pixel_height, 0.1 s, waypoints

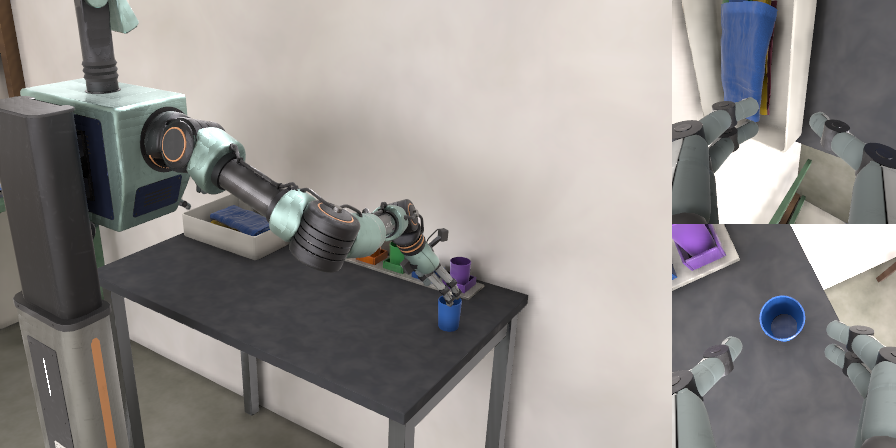R 229 734 1386, 45 85 28, 51 1 -86, 76, tips 0 -47 146, 12 46 147, -12 46 147. L -411 677 1848, 34 86 37, -52 50 -69, 46, tips 0 32 145, 12 -31 146, -12 -31 147. Base. Camera 844, 0 38 92, 100 1 0

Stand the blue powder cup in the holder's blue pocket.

R441293094500499499501t500501500i500500500m500499500 L193196168500501500501t500500500i500500500m500500499 B499501500
